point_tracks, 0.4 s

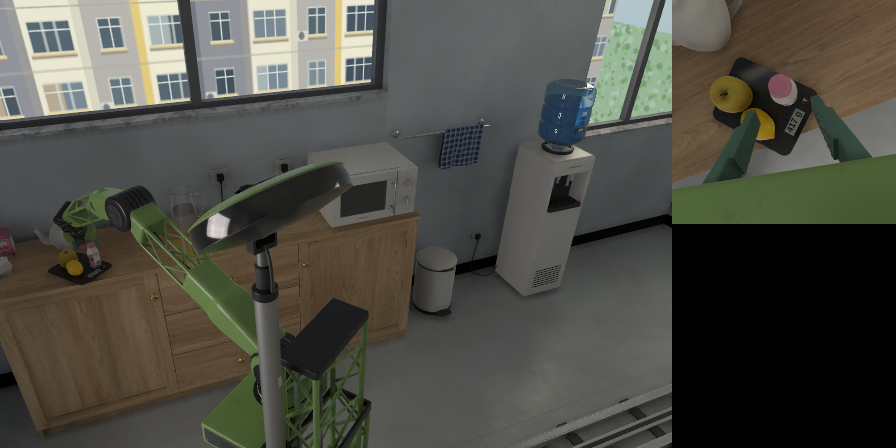R -1036 91 2236, -11 50 86, 98 -10 18, 68. Base. Camera 1568, 1 -86 -51
0: (78.5, 231.0, 2.133)
1: (75.9, 246.0, 2.228)
2: (98.3, 243.8, 2.244)
base: (0.000, 0.000, 0.000)

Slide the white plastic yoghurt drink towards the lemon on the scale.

0: (80.4, 234.0, 2.157)
1: (77.7, 248.7, 2.252)
2: (99.8, 246.5, 2.269)
